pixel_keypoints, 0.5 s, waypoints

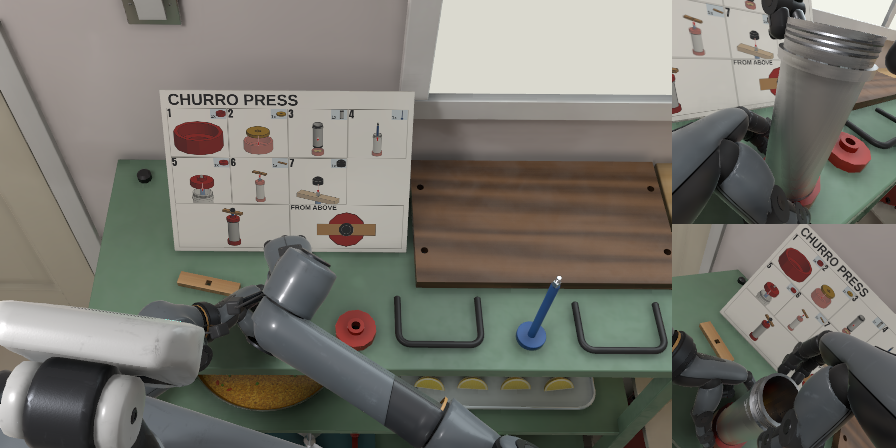R -79 96 1200, 1 55 83, -20 -82 54, 64, tips 16 6 124, 27 87 125, 6 86 125, -13 42 58. L -87 175 1320, 69 54 48, -25 80 -54, 64, tips 17 -7 124, 27 -87 125, 6 -87 124, -14 -43 56. Base. Camera 1223, 0 -55 -84

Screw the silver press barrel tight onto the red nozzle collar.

R443530500474605512421578488t500497500i501503500m500503500r500499509 L394600501441680503453627498t503473497i499514499m500513498r500500500 B500500500
